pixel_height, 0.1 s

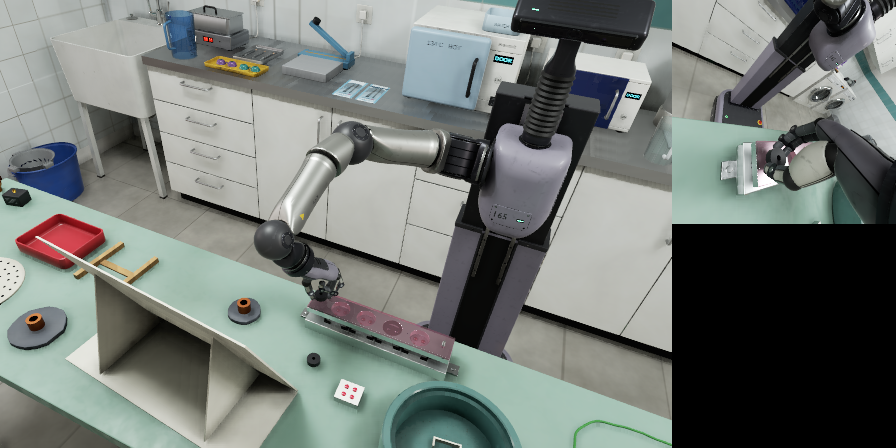R 4 685 657, -1 100 0, 94 1 35, 18, tips 15 25 104, 20 55 105, 5 56 105, -8 35 48. Base. Camera 765, 3 61 79, 100 -5 0

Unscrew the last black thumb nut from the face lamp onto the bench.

R320293079501424500485t498517494i498491497m500491497r500500500 B500500500
